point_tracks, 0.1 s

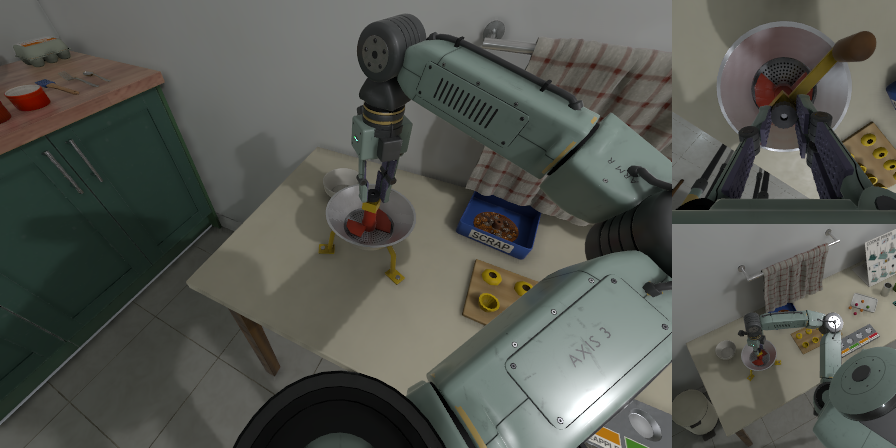R 73 -65 555, 0 68 73, 96 -21 20, 26. Base. Camera 555, 0 -68 -73
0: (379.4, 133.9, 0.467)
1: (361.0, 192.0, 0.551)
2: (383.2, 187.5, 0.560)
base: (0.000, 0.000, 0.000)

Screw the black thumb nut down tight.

0: (379.4, 133.9, 0.467)
1: (362.2, 188.3, 0.558)
2: (382.3, 191.1, 0.553)
